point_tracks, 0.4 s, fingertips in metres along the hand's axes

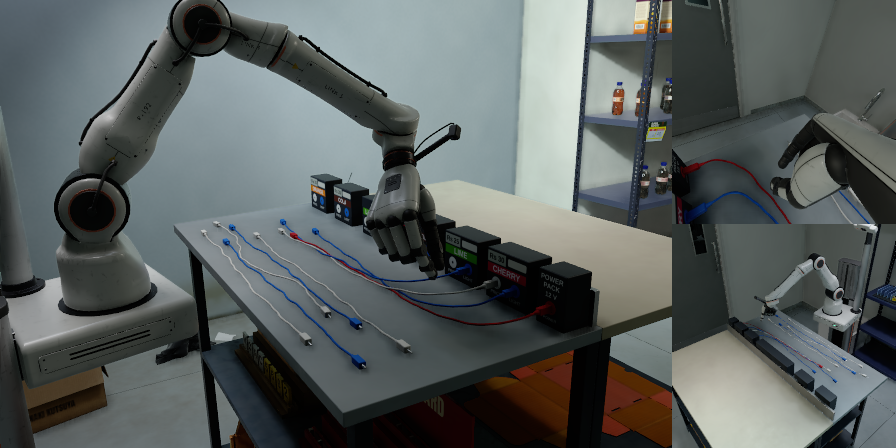R 178 75 1088, 40 91 13, -45 32 -83, 6, tips 21 47 177, 22 87 178, 9 62 105, -14 57 94, -31 56 84. Base. Camera 492, -4 -96 -28
0: (406.8, 204.4, 1.072)
1: (434.5, 261.4, 1.099)
2: (429.9, 266.8, 1.077)
3 thumb: (0.021, 0.047, 0.177)
4 index: (0.022, 0.087, 0.178)
5 middle: (0.009, 0.062, 0.105)
6 ring: (-0.014, 0.057, 0.094)
7 little: (-0.031, 0.056, 0.084)
base: (0.000, 0.000, 0.000)

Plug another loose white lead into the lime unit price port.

0: (392.9, 210.5, 1.061)
1: (420.0, 271.1, 1.073)
2: (410.9, 276.0, 1.056)
3 thumb: (0.021, 0.046, 0.177)
6 ring: (-0.014, 0.058, 0.093)
7 little: (-0.030, 0.056, 0.084)
